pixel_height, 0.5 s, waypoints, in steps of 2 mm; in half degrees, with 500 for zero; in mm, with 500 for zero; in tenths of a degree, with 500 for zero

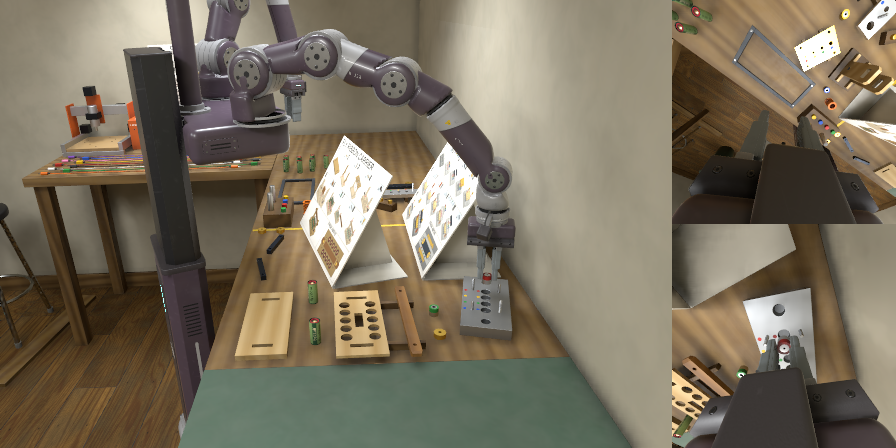R 314 556 1026, 0 100 0, 97 0 -25, 19. L -155 346 1775, -2 100 0, 50 1 -87, 42. Base. Camera 1488, -1 39 92, 100 3 0

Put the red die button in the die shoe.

R486275461500500500490 L327141526500494498500
